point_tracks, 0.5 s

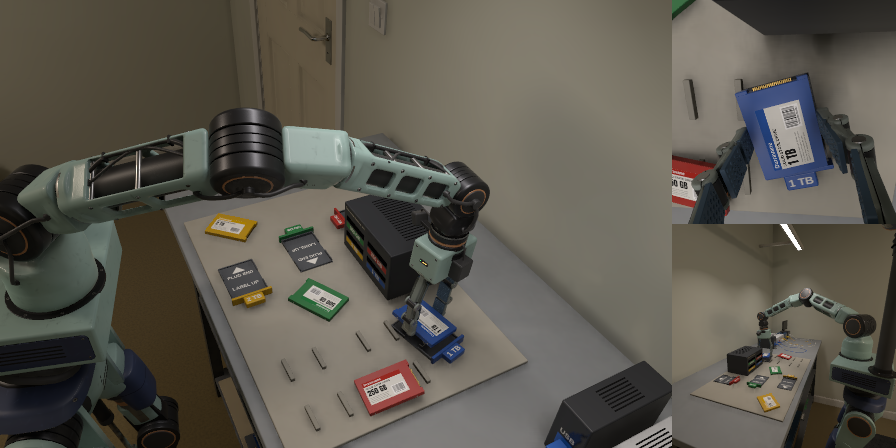R 165 166 1059, -10 78 61, 76 -34 55, 69. Base. Camera 846, 1 -78 -62
0: (438.1, 265.2, 0.986)
1: (407.9, 323.9, 1.035)
2: (440.4, 303.5, 1.084)
base: (0.000, 0.000, 0.000)

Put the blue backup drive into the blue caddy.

0: (436.6, 270.9, 0.989)
1: (408.9, 328.0, 1.041)
2: (438.1, 309.2, 1.084)
